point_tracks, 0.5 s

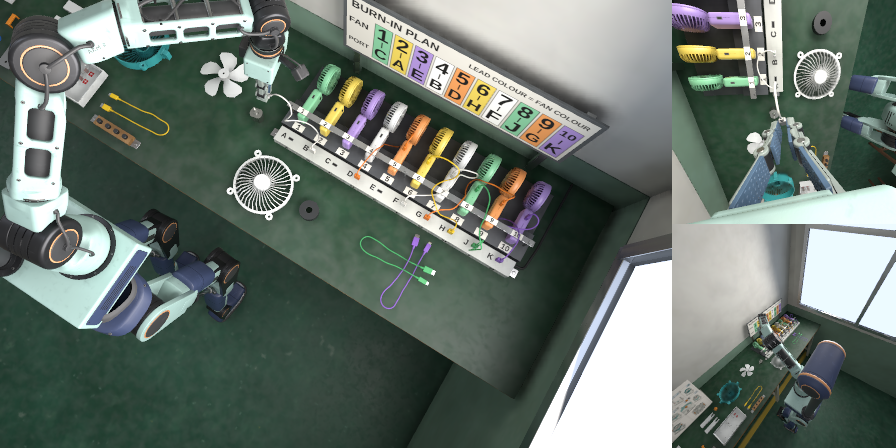R -164 -306 1053, -17 21 96, -31 92 -25, 11. Base. Camera 1232, -1 -20 -98
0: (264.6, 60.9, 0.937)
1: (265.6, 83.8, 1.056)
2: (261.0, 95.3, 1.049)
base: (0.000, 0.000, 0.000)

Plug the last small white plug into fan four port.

0: (300.9, 40.6, 0.880)
1: (320.4, 77.9, 0.990)
2: (316.2, 85.2, 0.985)
